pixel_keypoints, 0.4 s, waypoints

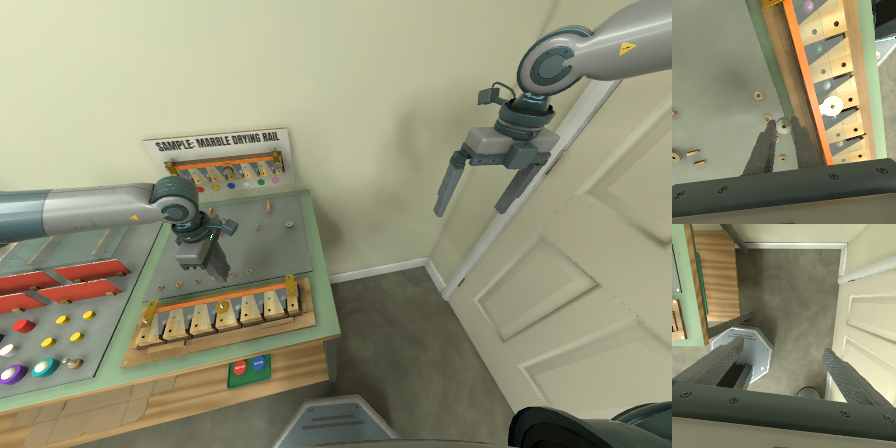R 290 -35 482, 0 70 71, 100 -5 5, 128. L -307 133 608, -3 69 72, 5 72 -69, 24. Base. Camera 598, 0 -70 -72

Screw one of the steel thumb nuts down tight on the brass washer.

R661399499600477499665472499 L358572371379617402382606378 B501500500
